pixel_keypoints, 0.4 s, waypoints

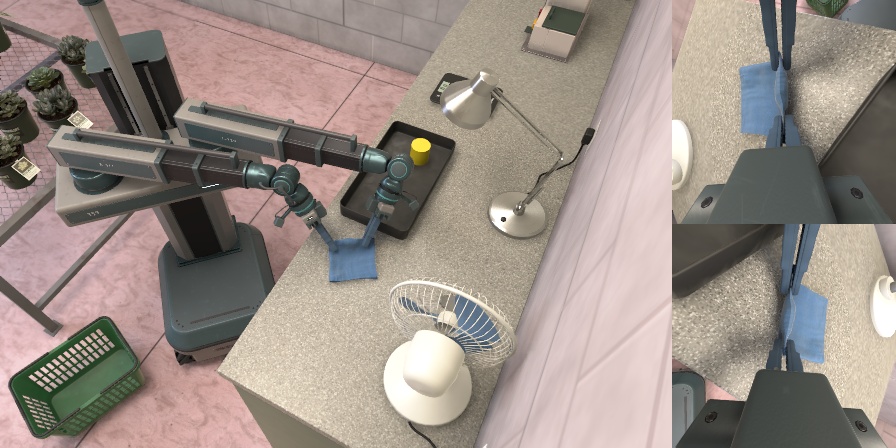R -9 61 1419, 51 74 44, 14 44 -89, 6. L 83 49 1426, -37 84 41, -16 -49 86, 4. Camera 1225, -3 -57 -82

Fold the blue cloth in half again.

R473482503495527502497531507 L544469503527520502528525507
